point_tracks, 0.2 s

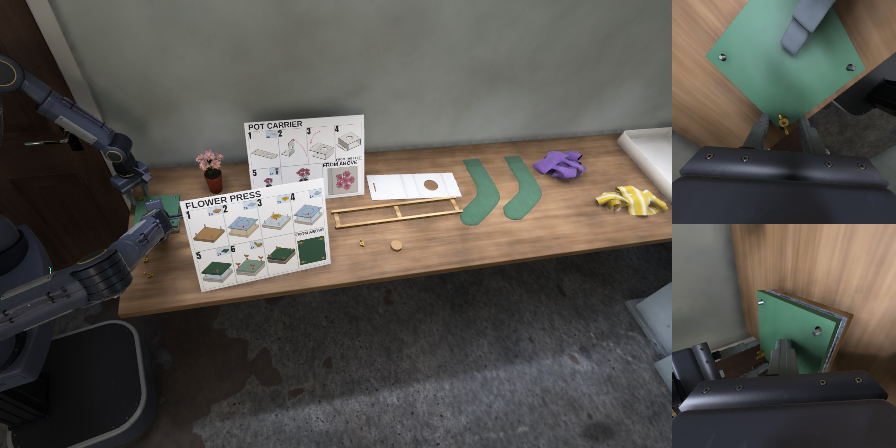R -592 -37 1367, -36 -17 92, 19 95 25, 0. L -673 -92 1397, -9 61 79, -58 61 -54, 43. Base. Camera 1172, 9 -60 -79
0: (157.0, 217.6, 1.256)
1: (157.5, 209.1, 1.364)
2: (159.3, 214.8, 1.369)
10: (127.8, 171.2, 1.303)
11: (130.9, 201.3, 1.380)
12: (146.2, 190.8, 1.414)
base: (0.000, 0.000, 0.000)

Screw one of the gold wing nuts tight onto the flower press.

0: (157.0, 217.6, 1.257)
1: (157.5, 209.1, 1.364)
2: (159.3, 214.8, 1.369)
10: (127.9, 171.2, 1.303)
11: (130.9, 201.3, 1.380)
12: (146.4, 190.8, 1.414)
